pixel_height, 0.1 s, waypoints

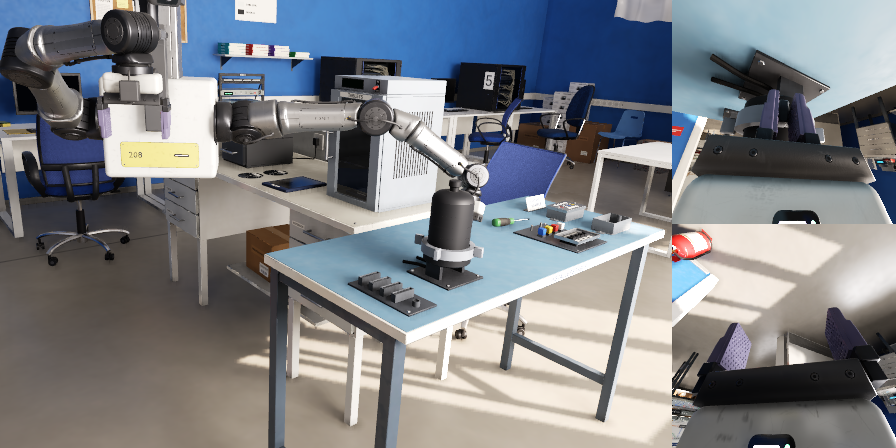R -363 157 1022, 0 100 0, 99 0 16, 94. L 379 484 1490, -18 94 -29, 86 0 -51, 16. Base. Camera 575, 1 30 95, 100 -5 0

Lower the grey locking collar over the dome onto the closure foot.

R135130418 L459234092500500499506 B500500500
